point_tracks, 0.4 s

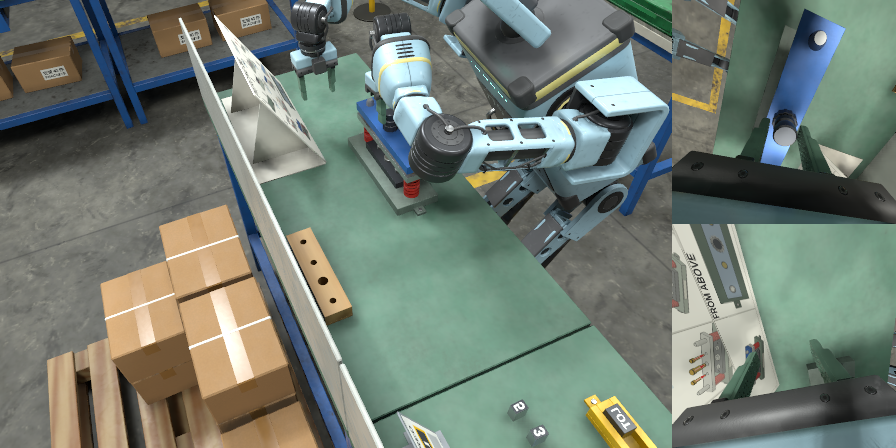R -48 -360 1459, 8 66 74, 92 -34 20, 70. L 130 -258 1272, 7 67 74, -86 41 -29, 39. Base. Camera 1811, -7 -67 -74
0: (312.2, 49.6, 1.370)
1: (301.6, 94.5, 1.450)
2: (332.4, 84.9, 1.468)
10: (390.6, 68.4, 1.183)
11: (379.5, 117.7, 1.264)
12: (400.5, 108.9, 1.281)
base: (0.000, 0.000, 0.000)

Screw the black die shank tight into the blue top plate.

0: (312.2, 49.5, 1.370)
1: (301.6, 94.4, 1.450)
2: (332.4, 84.9, 1.468)
10: (389.8, 68.3, 1.183)
11: (387.9, 121.0, 1.252)
12: (391.1, 105.8, 1.291)
